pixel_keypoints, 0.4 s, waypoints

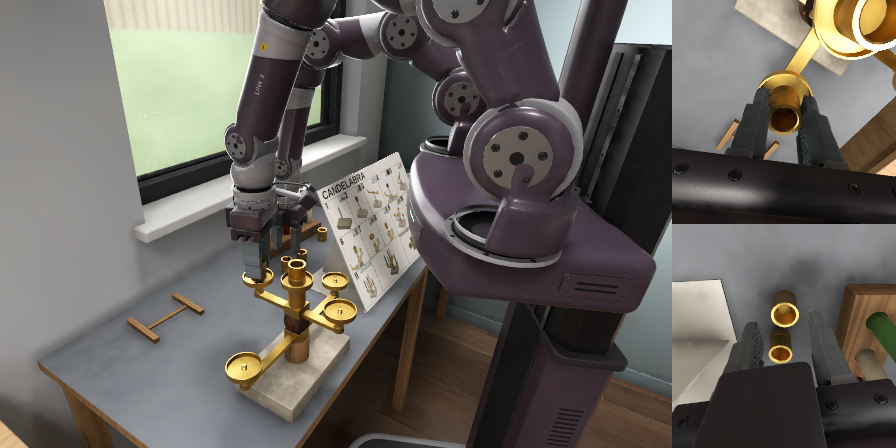R -128 58 1015, -4 90 44, -90 -23 37, 44. L -138 74 694, -5 90 44, -17 43 -89, 28. Base. Camera 582, 5 -90 -44

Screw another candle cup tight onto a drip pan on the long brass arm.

R450469500 L418468500411564520432557481 B500500500
